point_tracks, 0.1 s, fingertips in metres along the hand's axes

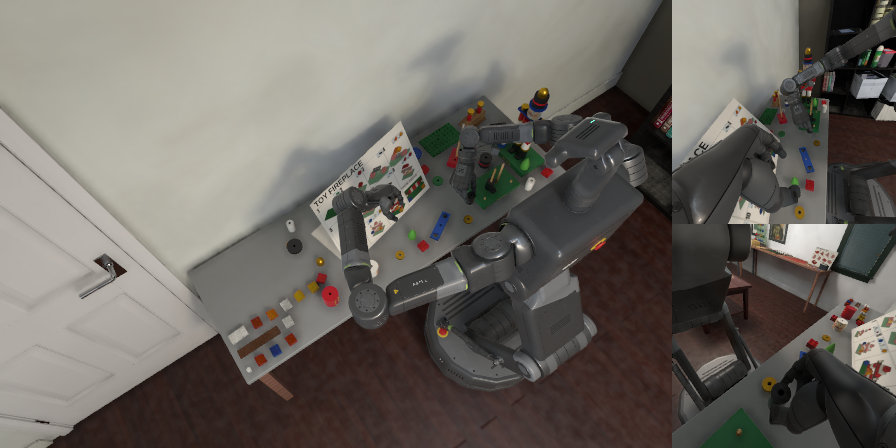R 488 -102 1801, 39 60 69, -57 75 -33, 15, tips 15 25 124, 15 65 125, 6 45 63, -10 42 56, -22 42 51. L 189 -43 1525, 54 54 65, -37 84 -39, 27, tips 15 -18 125, 15 -76 126, 7 -44 74, -10 -40 66, -21 -39 60. Base. Camera 1684, -8 -45 -89
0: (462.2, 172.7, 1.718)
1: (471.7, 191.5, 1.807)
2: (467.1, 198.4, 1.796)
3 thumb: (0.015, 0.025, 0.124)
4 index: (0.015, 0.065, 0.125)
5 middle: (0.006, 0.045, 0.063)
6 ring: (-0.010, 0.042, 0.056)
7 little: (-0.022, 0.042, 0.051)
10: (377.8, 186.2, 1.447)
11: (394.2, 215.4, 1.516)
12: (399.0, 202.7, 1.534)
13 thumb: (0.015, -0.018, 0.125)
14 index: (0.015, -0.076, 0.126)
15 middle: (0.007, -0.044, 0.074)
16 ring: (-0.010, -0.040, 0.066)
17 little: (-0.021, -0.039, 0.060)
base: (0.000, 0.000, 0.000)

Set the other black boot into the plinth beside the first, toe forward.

0: (463.0, 167.8, 1.711)
1: (470.6, 190.1, 1.794)
2: (467.0, 193.8, 1.789)
3 thumb: (0.016, 0.039, 0.121)
4 index: (0.017, 0.052, 0.121)
6 ring: (-0.011, 0.042, 0.056)
10: (377.8, 186.1, 1.447)
11: (394.2, 215.4, 1.515)
12: (399.1, 202.6, 1.534)
17 little: (-0.021, -0.040, 0.060)
